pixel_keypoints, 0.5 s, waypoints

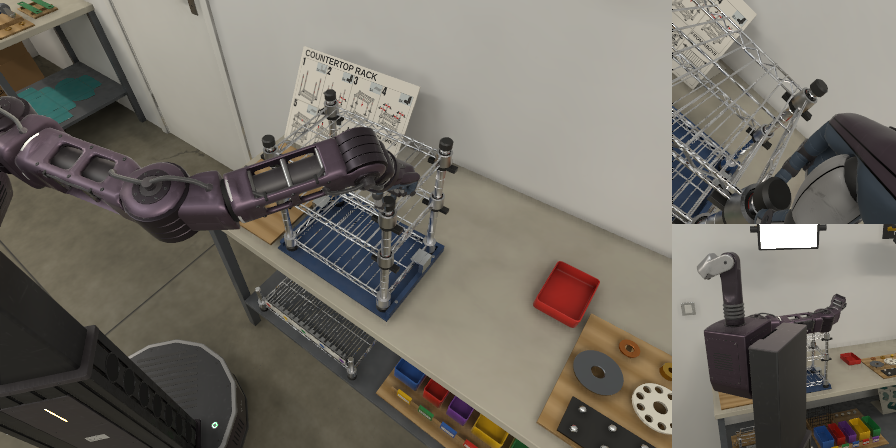R 92 -41 758, 6 64 76, 63 -62 47, 13, tips 12 20 104, 13 54 105, 5 38 53, -8 35 48, -18 34 44. Base. Camera 934, -6 -64 -76

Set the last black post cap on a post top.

R554385502544476497559452505t500493500i500510500m500500505r500499504l500499503 B500500500
